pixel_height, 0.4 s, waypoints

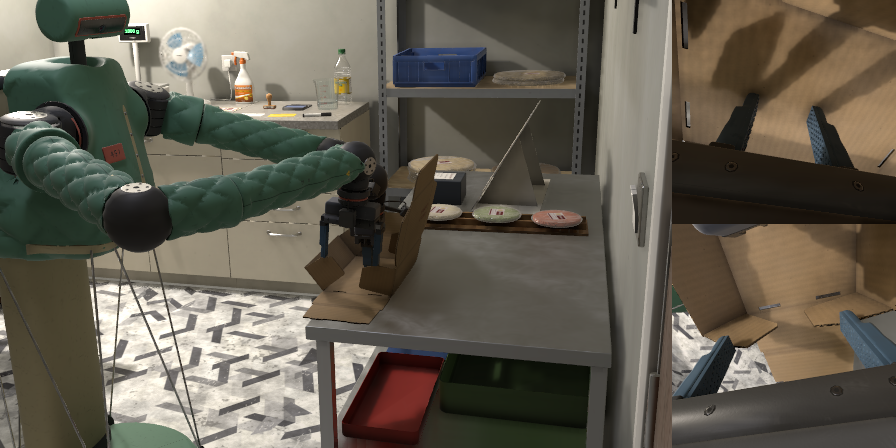R 10 575 1650, -8 100 3, 94 9 -32, 106. L 60 651 1781, 0 100 0, -28 0 -96, 50. Base. Camera 666, -1 29 96, 100 4 0

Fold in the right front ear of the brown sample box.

R355259081498500492483 L370269006500500500500 B500500500
